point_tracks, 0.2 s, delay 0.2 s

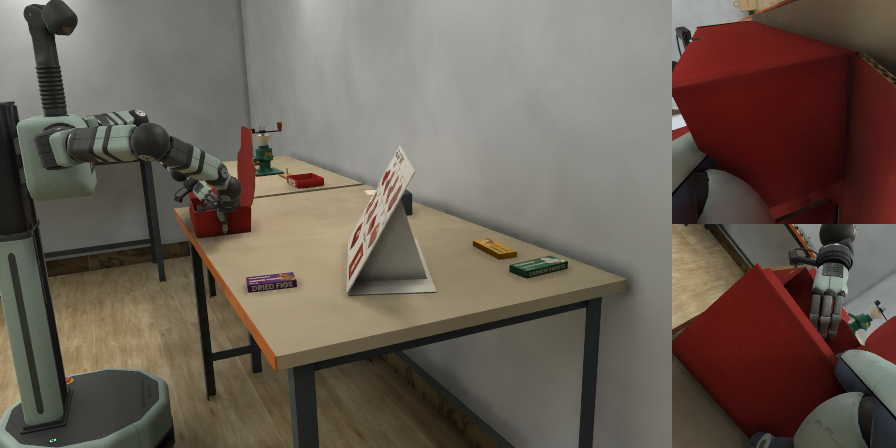R -341 15 1850, -1 89 47, -30 -45 84, 14, tips 13 26 104, 18 52 104, 4 54 104, -11 55 101. L -396 -52 2071, 75 59 30, -25 -17 95, 40, tips 12 -13 104, 18 -66 105, 4 -66 105, -10 -66 102. Base. Camera 470, -5 -97 -25
0: (220.4, 192.3, 1.795)
1: (224.3, 230.4, 1.836)
2: (222.7, 225.4, 1.865)
3: (0.013, 0.026, 0.104)
4: (0.018, 0.052, 0.104)
5: (0.004, 0.054, 0.104)
6: (-0.011, 0.055, 0.101)
10: (190.8, 186.4, 2.035)
11: (218.9, 206.6, 2.100)
12: (220.0, 209.2, 2.043)
13: (0.012, -0.013, 0.104)
14: (0.018, -0.066, 0.105)
15: (0.004, -0.066, 0.105)
16: (-0.010, -0.066, 0.102)
base: (0.000, 0.000, 0.000)

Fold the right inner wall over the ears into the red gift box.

0: (220.9, 200.5, 1.798)
1: (223.9, 238.5, 1.839)
2: (222.6, 234.0, 1.865)
3: (0.013, 0.030, 0.103)
10: (194.5, 185.1, 2.040)
11: (219.9, 208.3, 2.103)
12: (221.0, 210.8, 2.045)
16: (-0.010, -0.067, 0.102)
